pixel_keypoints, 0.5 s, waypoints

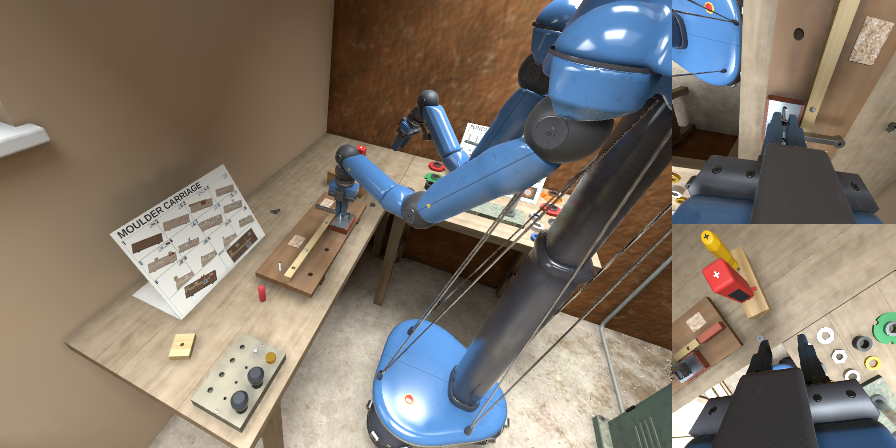R 261 -327 1318, -33 53 78, 73 -38 56, 38. L 19 -42 1142, -8 78 63, -92 -29 25, 10. Base. Camera 814, 8 -78 -63

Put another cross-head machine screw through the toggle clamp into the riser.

R576349500 L506445513501485511506487514 B500500500
